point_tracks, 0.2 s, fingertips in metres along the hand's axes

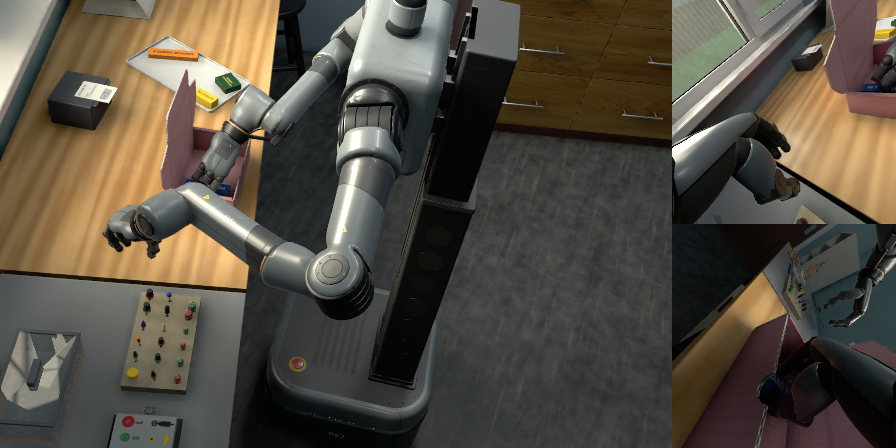R -299 -84 1796, -54 54 65, -25 64 -73, 16, tips 18 23 124, 25 67 125, 6 44 69, -13 41 62. L -385 40 1541, -6 61 79, 80 50 -32, 39, tips 16 -19 124, 26 -74 125, 6 -74 125, -15 -75 121. Base. Camera 2095, 11 -66 -74
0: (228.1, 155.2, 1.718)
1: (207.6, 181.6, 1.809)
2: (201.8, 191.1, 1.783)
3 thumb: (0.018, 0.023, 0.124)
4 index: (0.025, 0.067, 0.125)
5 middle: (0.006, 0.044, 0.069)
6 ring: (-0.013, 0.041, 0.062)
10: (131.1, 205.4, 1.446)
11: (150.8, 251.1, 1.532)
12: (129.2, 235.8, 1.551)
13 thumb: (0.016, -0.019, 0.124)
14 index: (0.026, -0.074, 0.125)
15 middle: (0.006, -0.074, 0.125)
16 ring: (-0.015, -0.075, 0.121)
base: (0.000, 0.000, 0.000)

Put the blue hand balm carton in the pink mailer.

0: (228.1, 155.2, 1.718)
1: (207.4, 182.0, 1.808)
2: (202.0, 190.7, 1.784)
3 thumb: (0.018, 0.024, 0.124)
4 index: (0.025, 0.065, 0.125)
13 thumb: (0.017, -0.019, 0.124)
15 middle: (0.006, -0.075, 0.125)
